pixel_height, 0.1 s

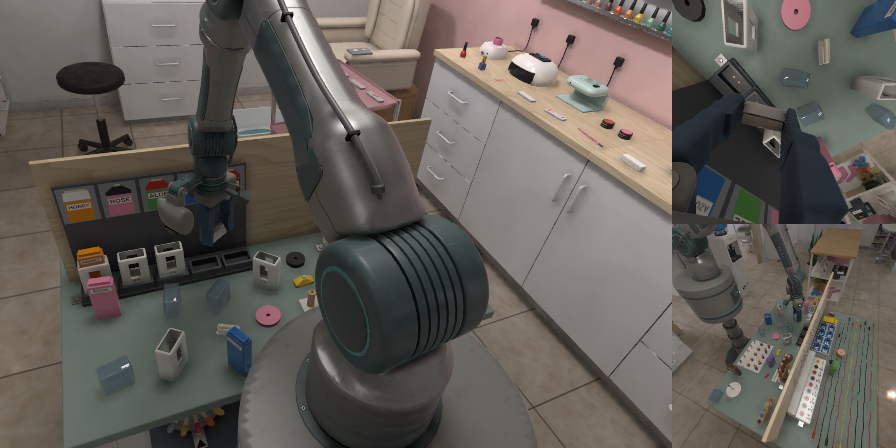R -199 700 775, -7 100 -3, -48 -6 -88, 49. Base. Camera 878, 7 63 77, 99 -12 0

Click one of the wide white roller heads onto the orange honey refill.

R180236181500515501490 B500500500
